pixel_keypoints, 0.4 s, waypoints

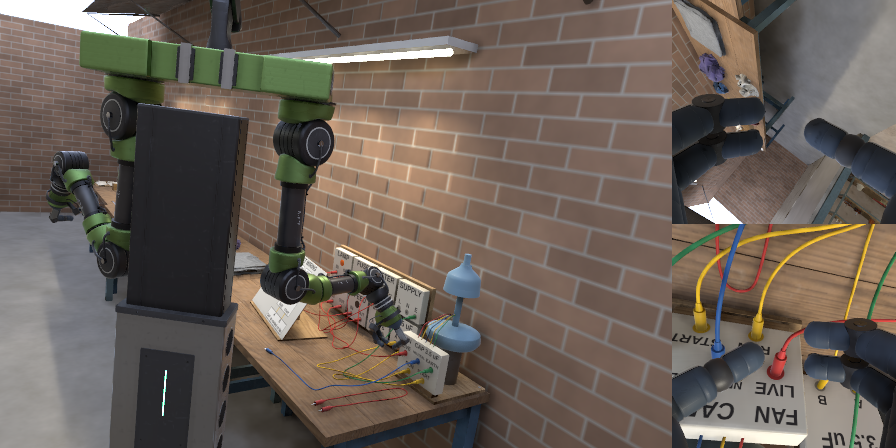R 173 400 1634, 7 93 37, -77 -19 61, 24, tips 0 -21 130, 12 21 130, -12 20 131. L -836 -25 1634, -5 50 86, -77 53 -35, 24, tips 0 21 130, 12 -20 131, -12 -20 130. Base. Camera 808, 13 -97 -19

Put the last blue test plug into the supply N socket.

R515633525519679533506676521t500499501i500500500m500500500 L228457500236493499252481501t500499500i500500500m500500500 B500500500
